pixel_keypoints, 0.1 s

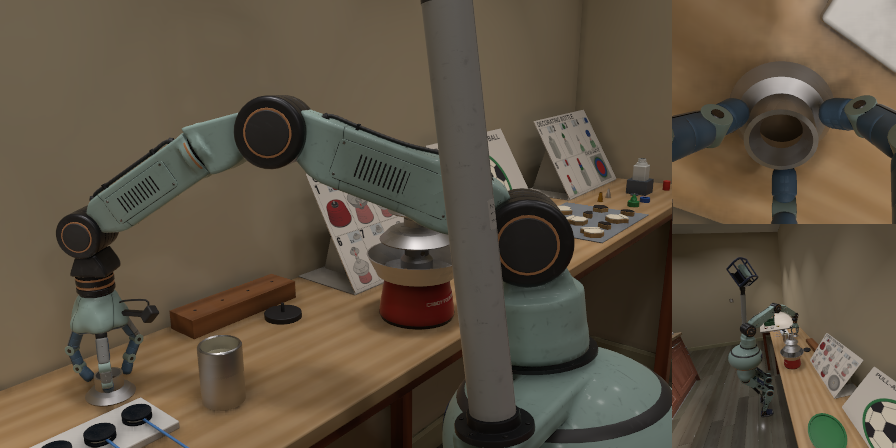R -382 252 1106, 3 96 27, -66 22 -72, 52, tips 0 -33 146, 29 17 146, -30 17 146. Base. Camera 1369, -3 -96 -27

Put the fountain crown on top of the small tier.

R264624500289712497255733502t500504500i496497500m502498500 B500500500
